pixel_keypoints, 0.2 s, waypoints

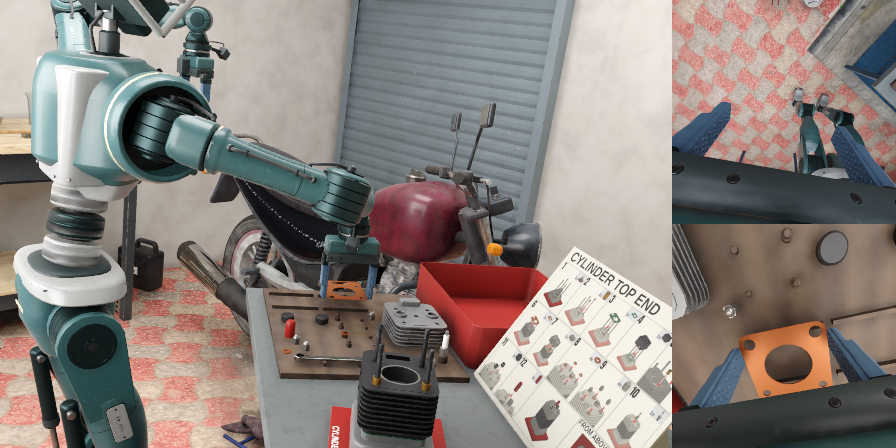R 23 147 1548, -11 96 26, -98 -6 -19, 89. L -358 -299 1807, -12 96 26, 56 28 -78, 110. Base. Camera 592, 12 -96 -26

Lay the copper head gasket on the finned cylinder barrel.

R521507465537590465491587467 L361249500 B500500500
